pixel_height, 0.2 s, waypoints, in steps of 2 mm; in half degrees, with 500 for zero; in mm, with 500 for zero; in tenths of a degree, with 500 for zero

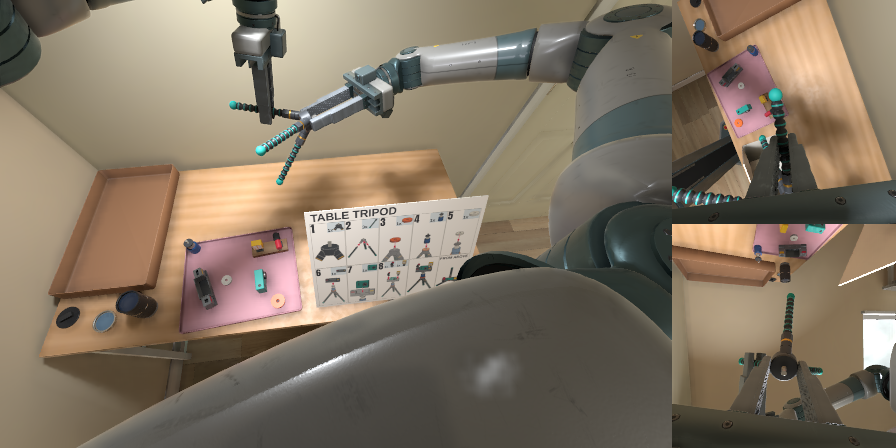R -52 389 473, -86 12 -50, 47 -18 -86, 40. L -148 389 484, -10 98 -16, 11 17 98, 14. Base. Camera 1610, 0 87 48, 100 0 0

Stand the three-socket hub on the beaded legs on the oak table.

R311117611500500500491 L266114611531503495497 B500500500
